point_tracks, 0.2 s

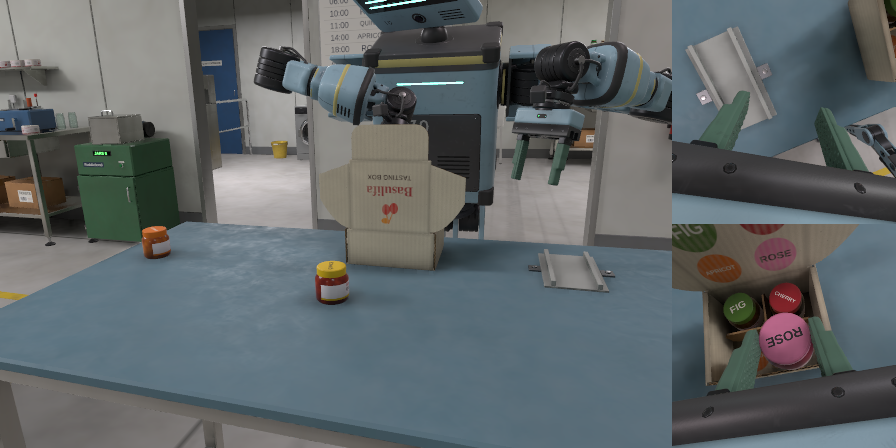R 103 -81 1057, -20 88 -44, -95 -6 30, 48. L 371 -90 943, -19 98 10, -60 -20 77, 66. Base. Camera 355, -3 -96 -28
0: (392.6, 138.0, 1.109)
1: (400.3, 184.8, 1.047)
2: (368.5, 183.4, 1.067)
10: (549.2, 110.6, 0.931)
11: (513.9, 172.0, 0.976)
12: (555.6, 177.9, 0.910)
base: (0.000, 0.000, 0.000)

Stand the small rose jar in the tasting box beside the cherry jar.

0: (390.7, 149.1, 1.108)
1: (396.1, 196.5, 1.046)
2: (368.7, 195.2, 1.063)
10: (549.3, 110.6, 0.931)
11: (514.0, 172.0, 0.976)
12: (555.7, 177.9, 0.910)
